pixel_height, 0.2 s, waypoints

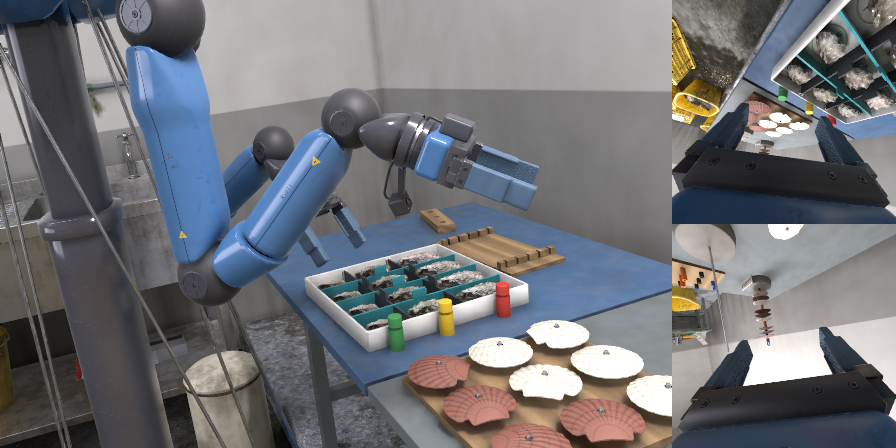R 200 174 710, 86 43 -29, 32 0 95, 94. L -36 329 1038, 44 82 -37, 64 0 77, 94. Base. Camera 501, -3 26 96, 99 13 0

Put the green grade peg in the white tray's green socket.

R523183327 L337246175500500500500 B500500500
